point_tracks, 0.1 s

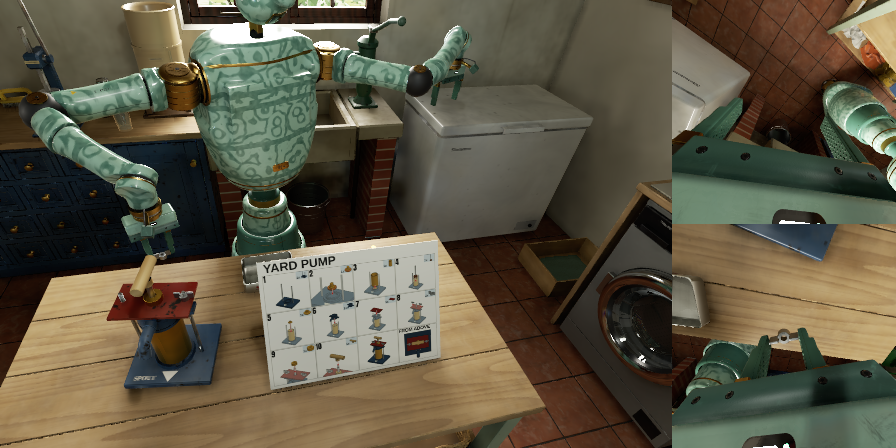R -446 70 962, -4 77 63, -81 34 -47, 39. L 416 -480 1450, -4 77 64, -80 35 -48, 110. Base. Camera 850, 4 -77 -64
0: (147.1, 213.4, 0.886)
1: (171.8, 246.2, 0.976)
2: (148.1, 254.9, 0.949)
10: (450.8, 65.8, 1.374)
11: (431.8, 101.4, 1.419)
12: (454.3, 94.9, 1.482)
base: (0.000, 0.000, 0.000)

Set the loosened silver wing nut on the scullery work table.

0: (154.9, 230.6, 0.920)
1: (171.2, 264.1, 0.999)
2: (163.0, 266.6, 0.991)
10: (450.8, 65.8, 1.374)
11: (431.8, 101.5, 1.419)
12: (454.3, 94.9, 1.481)
